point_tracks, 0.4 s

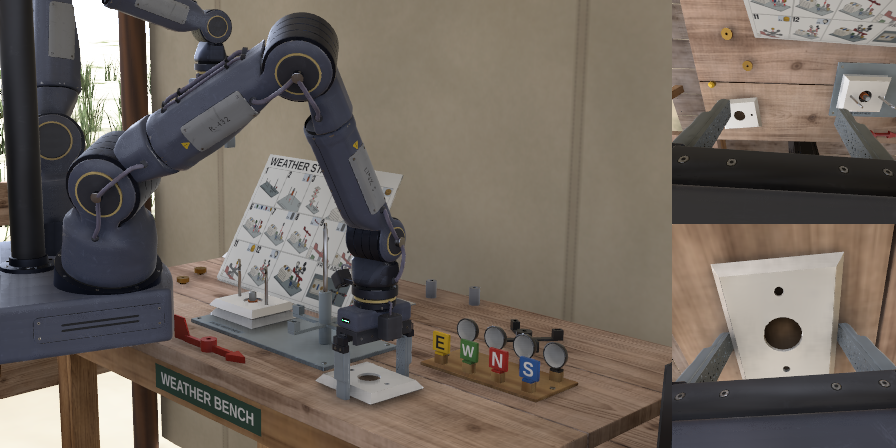R 57 239 1506, -1 98 19, 77 -12 63, 110. L -248 -172 2014, 0 98 19, 63 15 -76, 110. Base. Camera 533, 0 -98 -19
0: (373.7, 304.4, 1.483)
1: (339.8, 390.4, 1.465)
2: (403.5, 371.8, 1.547)
10: (211.3, 78.3, 1.991)
11: (230.2, 140.8, 1.965)
12: (195.6, 135.3, 2.063)
base: (0.000, 0.000, 0.000)

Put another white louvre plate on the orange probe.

0: (373.6, 304.4, 1.484)
1: (350.1, 387.4, 1.478)
2: (394.2, 374.5, 1.535)
10: (211.4, 78.3, 1.991)
11: (230.3, 140.9, 1.965)
12: (195.6, 135.4, 2.063)
